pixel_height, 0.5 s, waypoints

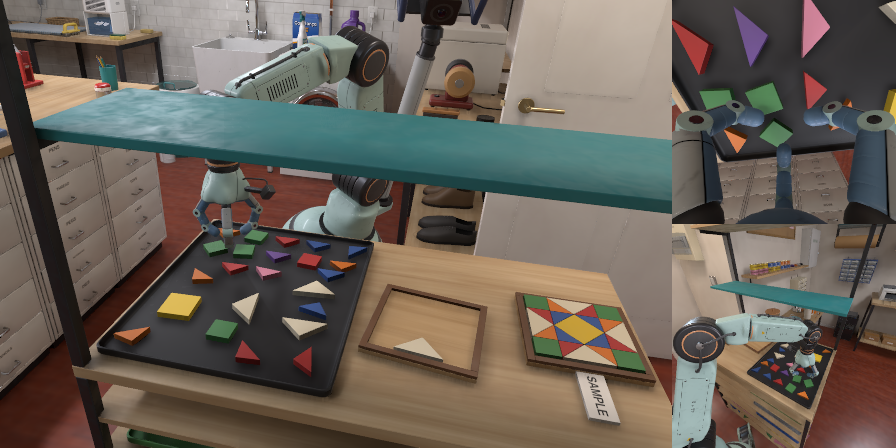R -191 496 864, 2 100 -2, -77 0 -64, 48, tips 0 -32 132, 28 16 133, -27 16 132. Base. Camera 547, 2 47 88, 100 -4 0

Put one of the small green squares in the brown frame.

R214237036502518501499t500500500i501499500m500500500 B500500500
